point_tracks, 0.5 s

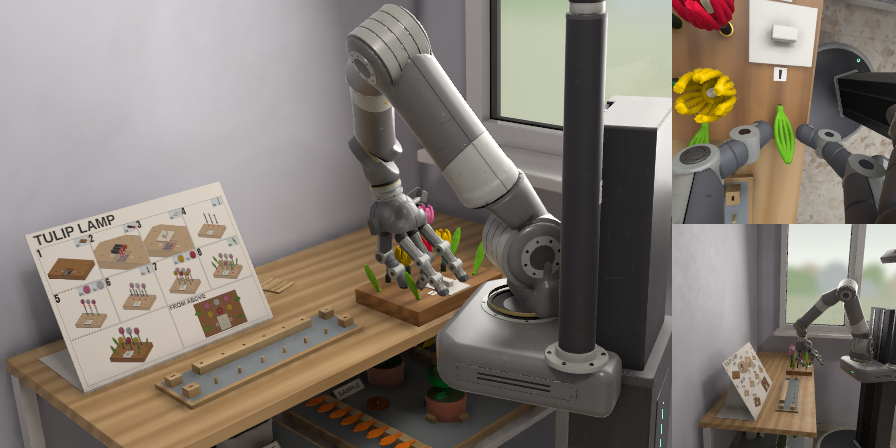R 148 107 1859, 27 92 29, 67 4 -74, 24, tips 0 -25 176, 30 108 169, 0 23 178, -30 108 170. Base. Camera 1608, -6 -94 -33
0: (394.8, 221.4, 1.825)
1: (401.9, 276.2, 1.876)
2: (418.2, 278.0, 1.843)
3: (0.000, -0.025, 0.176)
4: (0.030, 0.108, 0.169)
5: (0.000, 0.023, 0.178)
6: (-0.030, 0.108, 0.170)
base: (0.000, 0.000, 0.000)

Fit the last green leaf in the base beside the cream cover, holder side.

0: (394.3, 204.8, 1.812)
1: (400.1, 260.4, 1.866)
2: (419.2, 262.2, 1.827)
3: (0.000, -0.030, 0.176)
4: (0.030, 0.123, 0.158)
5: (0.000, 0.027, 0.178)
6: (-0.030, 0.123, 0.158)
